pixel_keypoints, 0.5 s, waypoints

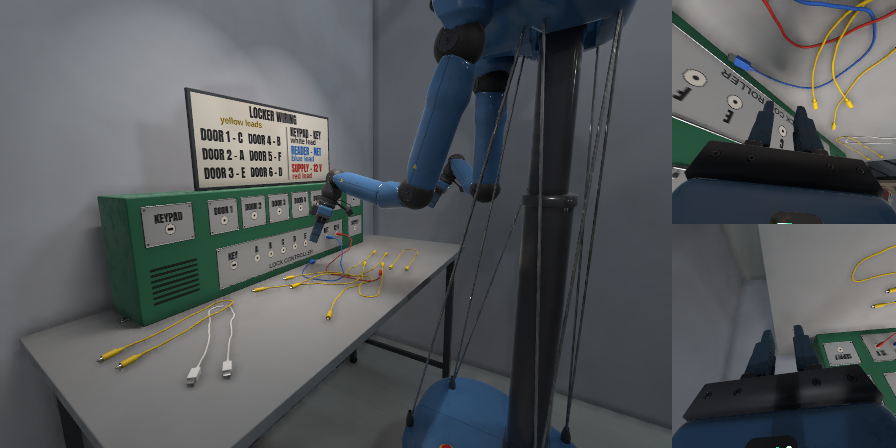R 464 -95 1489, -40 84 36, -45 16 -88, 28. L -79 49 1111, -36 92 14, 6 18 -98, 30. Base. Camera 1157, -2 -99 -17

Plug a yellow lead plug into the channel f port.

R607436500 L466502448457554430451549427 B500500500
